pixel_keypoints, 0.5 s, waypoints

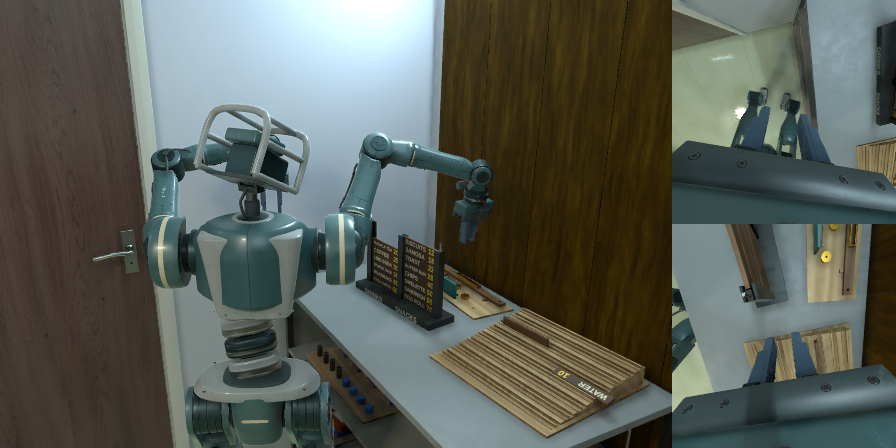R 389 40 1768, -8 88 46, 85 -18 50, 21. L -199 -44 1855, 1 95 32, 100 -2 1, 36. Base. Camera 918, -1 -95 -32

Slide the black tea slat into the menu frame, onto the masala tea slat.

R675515472661573472670568472 L434421500445477500427478500 B499500500
